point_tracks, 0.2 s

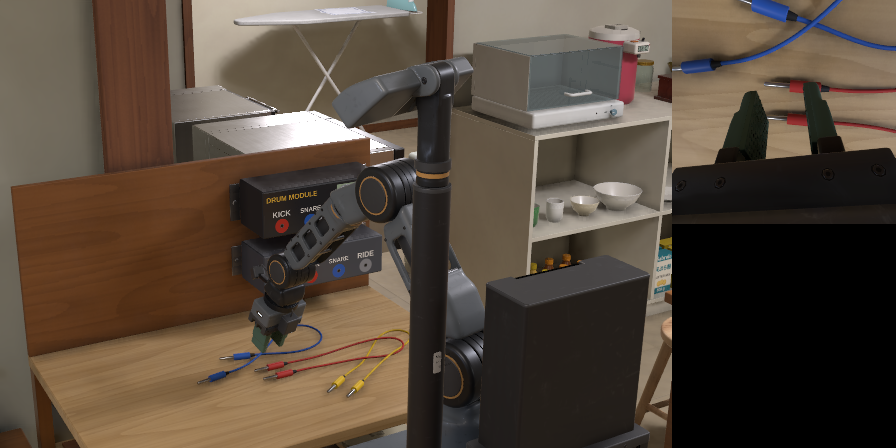R -136 231 2133, -27 78 56, 74 -21 64, 34. Base. Camera 987, 0 -95 -33
0: (281.8, 293.7, 2.066)
1: (256.9, 342.1, 2.116)
2: (277.7, 334.6, 2.150)
base: (0.000, 0.000, 0.000)

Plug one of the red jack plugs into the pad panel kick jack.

0: (289.1, 291.8, 2.072)
1: (263.4, 342.3, 2.113)
2: (280.6, 333.3, 2.154)
